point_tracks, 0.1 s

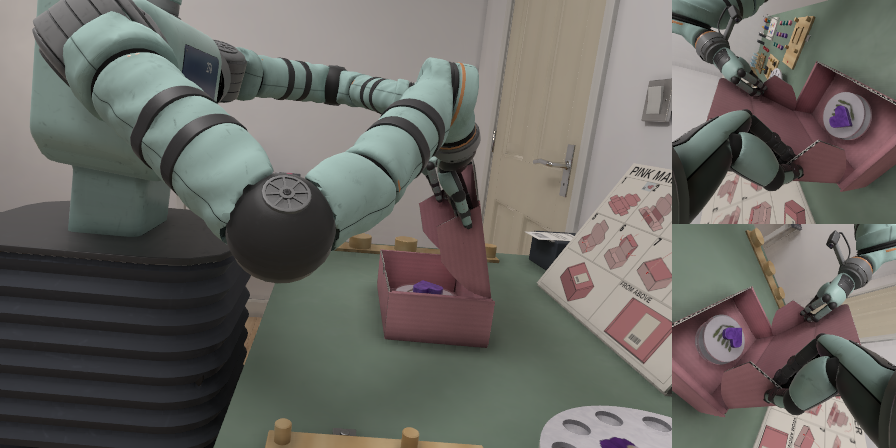R 184 -9 722, 34 92 19, 11 -24 97, 0, tips 13 22 104, 17 32 101, 4 32 102. L 189 -47 898, 33 92 20, -7 -19 98, 0, tips 13 -23 104, 17 -33 102, 4 -35 102. Base. Camera 1117, 8 -97 -21
0: (438.9, 136.9, 0.699)
1: (464.8, 218.6, 0.713)
2: (462.9, 215.4, 0.732)
3: (0.013, 0.022, 0.104)
4: (0.017, 0.032, 0.101)
5: (0.004, 0.032, 0.102)
10: (421.1, 132.0, 0.874)
11: (439.7, 195.8, 0.908)
12: (442.7, 197.4, 0.888)
13: (0.013, -0.023, 0.104)
14: (0.017, -0.033, 0.102)
15: (0.004, -0.035, 0.102)
base: (0.000, 0.000, 0.000)

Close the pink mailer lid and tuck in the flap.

0: (435.3, 139.0, 0.702)
1: (462.3, 219.9, 0.716)
2: (460.4, 216.6, 0.735)
3: (0.016, 0.050, 0.094)
4: (0.015, 0.022, 0.095)
5: (0.004, 0.031, 0.101)
10: (418.4, 133.7, 0.875)
11: (438.6, 197.1, 0.907)
12: (441.5, 198.6, 0.888)
13: (0.015, -0.047, 0.095)
14: (0.015, -0.020, 0.094)
15: (0.005, -0.033, 0.101)
